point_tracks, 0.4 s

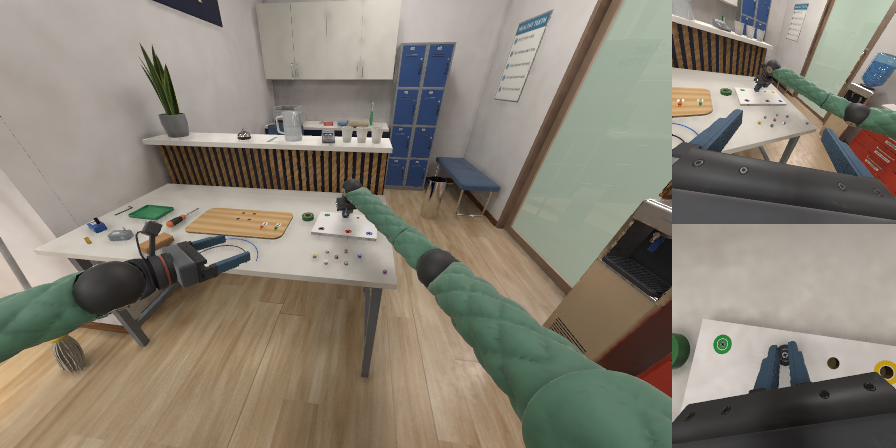R 49 -51 1146, -9 48 87, 98 -9 15, 14. L -249 57 533, 65 -25 71, 75 29 -59, 110. Camera 1394, 0 -85 -53
0: (347.9, 199.6, 1.041)
1: (341.4, 213.2, 1.144)
2: (347.8, 212.7, 1.149)
10: (171.2, 266.4, 0.448)
11: (244.6, 257.1, 0.495)
12: (218.2, 237.9, 0.572)

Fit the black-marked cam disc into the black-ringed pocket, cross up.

0: (347.9, 199.8, 1.041)
1: (339.7, 213.4, 1.142)
2: (349.5, 212.5, 1.150)
10: (171.4, 266.4, 0.448)
11: (244.7, 257.2, 0.496)
12: (218.3, 237.8, 0.572)
